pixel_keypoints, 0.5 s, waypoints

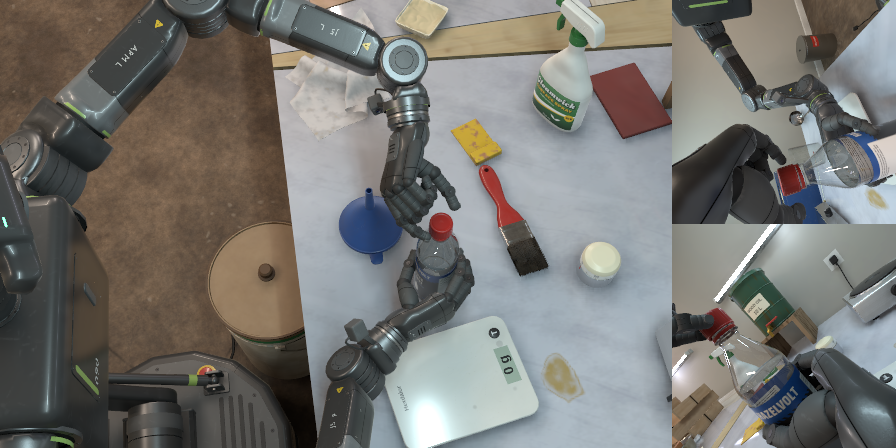R 154 53 1224, 14 -84 52, 96 -1 -27, 53, tips 17 18 124, 21 87 125, 4 85 125, -13 83 122, -28 83 109. L 146 -9 1113, 66 73 18, 67 -68 30, 32, tips 15 -14 125, 15 -79 126, 6 -43 74, -10 -40 67, -21 -40 59. Camera 1231, -7 -46 -89

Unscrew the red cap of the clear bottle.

R590652500578549498614549501t506557469i499462492m500479495r500490499 L546403500607483497592507502t501491499i501511499m500500500r500500499l500501500
